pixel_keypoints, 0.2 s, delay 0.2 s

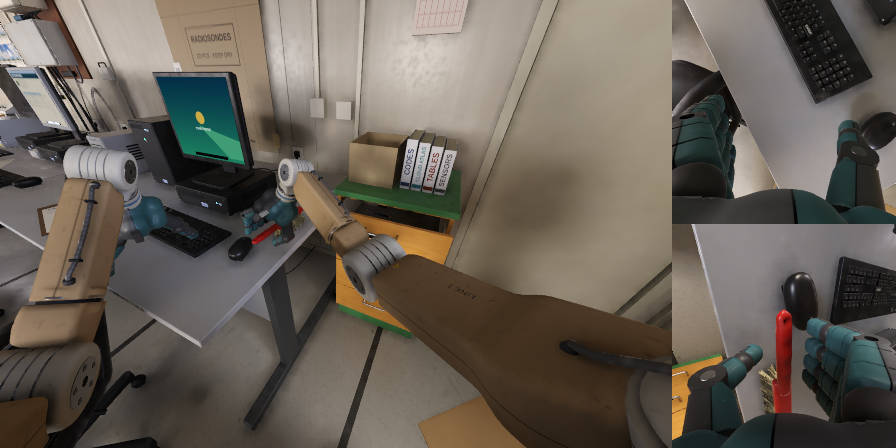R -233 25 760, -48 61 63, -75 -65 5, 62, tips 0 -46 180, 43 42 184, 14 42 184, -14 42 184, -43 42 184. L -495 51 598, -33 56 76, 79 -28 54, 156, tips 0 97 180, 43 -93 183, 14 -93 183, -14 -93 183, -43 -93 183. Head -20 33. Camera 515, 0 -83 -55

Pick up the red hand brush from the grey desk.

R442475500438519500423500499t500507500i500492500m500492500r500492500l500492500 L299488500
